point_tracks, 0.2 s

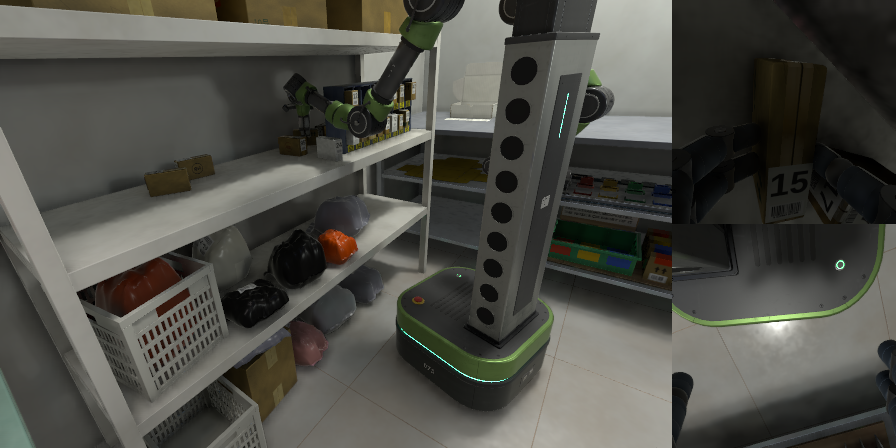R 667 -3 1336, 6 91 41, -60 -30 74, 126, tips 0 -75 146, 12 74 147, -12 74 147. L -125 -401 1464, 9 71 70, 6 -71 71, 30, tips 0 24 145, 12 -23 146, -12 -23 147. Base. Camera 1114, -6 -91 -41
0: (508.1, 193.7, 1.287)
1: (522.0, 228.0, 1.282)
2: (486.2, 217.0, 1.391)
3: (0.000, -0.075, 0.146)
4: (0.012, 0.074, 0.147)
5: (-0.012, 0.074, 0.147)
10: (301.9, 104.0, 1.380)
11: (306.9, 127.6, 1.481)
12: (305.5, 133.5, 1.446)
13: (0.000, 0.024, 0.145)
14: (0.012, -0.023, 0.146)
15: (-0.012, -0.023, 0.147)
base: (0.000, 0.000, 0.000)

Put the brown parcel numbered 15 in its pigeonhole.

10: (301.8, 101.2, 1.376)
11: (306.6, 125.8, 1.472)
12: (305.7, 129.9, 1.447)
13: (0.000, 0.015, 0.143)
14: (0.012, -0.016, 0.144)
15: (-0.012, -0.014, 0.144)
